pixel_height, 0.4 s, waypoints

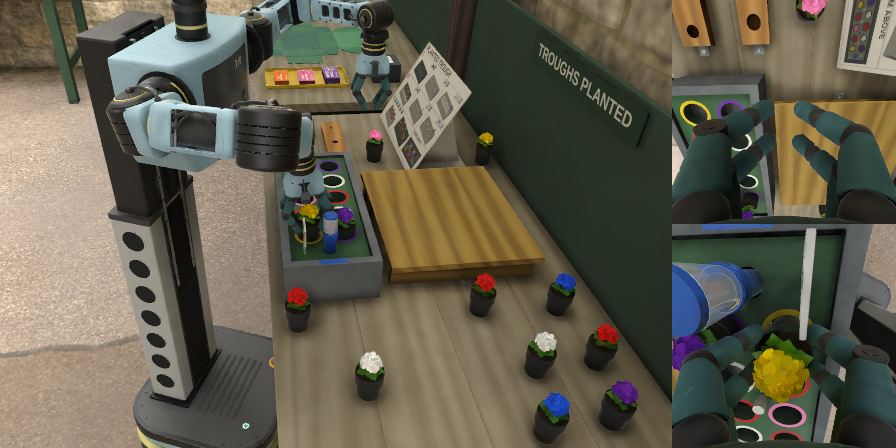R -42 726 1014, 11 99 1, -99 11 -13, 35, tips 19 -25 131, 19 26 131, -19 27 131, -19 -26 131. L 104 612 1396, 0 100 0, 100 0 10, 16, tips 18 16 131, 19 -16 131, -19 -16 131, -19 16 131. Base. Camera 862, 1 59 81, 100 -2 0

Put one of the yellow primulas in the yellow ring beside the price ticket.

R308226122500500500485t500508498i500487496m500486496r500513496 L369101250500500500501t500500500i500500500m500500500r500501500 B500500500
